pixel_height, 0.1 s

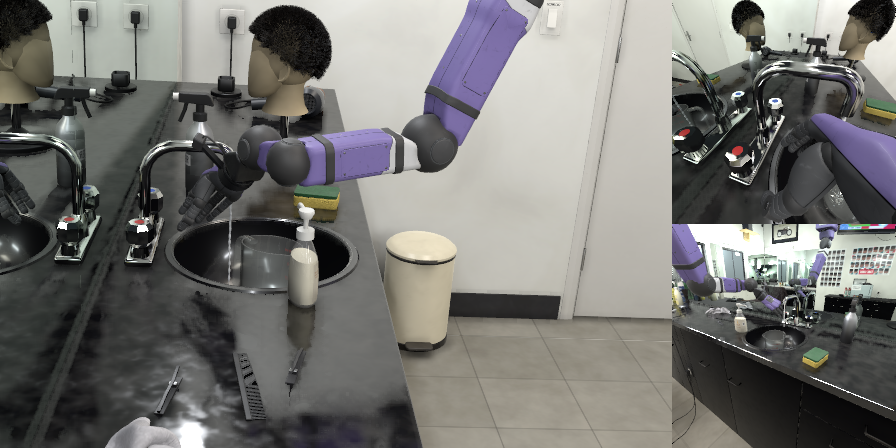R -231 634 1628, -57 81 -9, -7 6 100, 67, tips 15 6 122, 21 88 123, 4 89 123, -13 89 119, -27 89 104. Camera 730, 2 36 93, 100 -6 0

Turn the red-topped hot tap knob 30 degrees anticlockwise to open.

R162207109504506499501t500499500i500501500m500500500l500499500
